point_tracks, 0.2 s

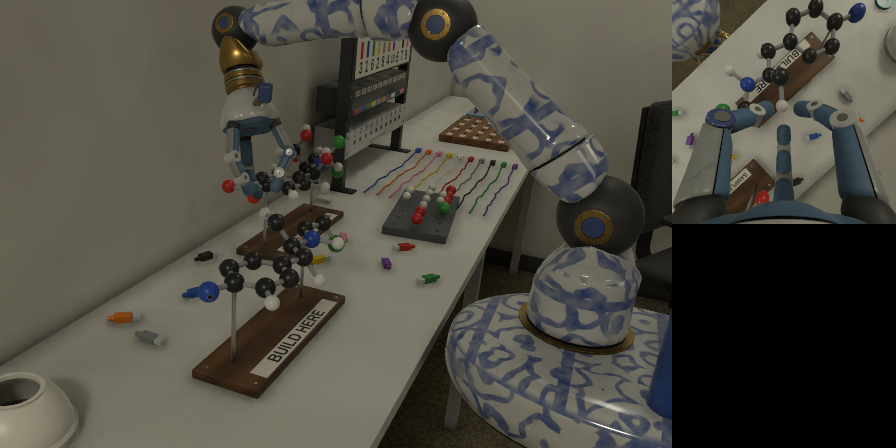R -114 -57 1005, 17 98 -13, -98 18 10, 27, tips 0 -22 146, 19 11 146, -18 10 146. Base. Camera 1306, 7 -93 -36
0: (247.5, 109.6, 1.021)
1: (274.6, 182.4, 1.002)
2: (244.6, 188.3, 1.007)
3: (0.000, -0.022, 0.146)
4: (0.019, 0.011, 0.146)
5: (-0.018, 0.010, 0.146)
base: (0.000, 0.000, 0.000)

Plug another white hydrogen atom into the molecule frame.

0: (242.7, 103.4, 0.992)
1: (273.3, 179.6, 0.994)
2: (243.3, 185.5, 0.999)
3: (0.000, -0.021, 0.146)
4: (0.018, 0.011, 0.146)
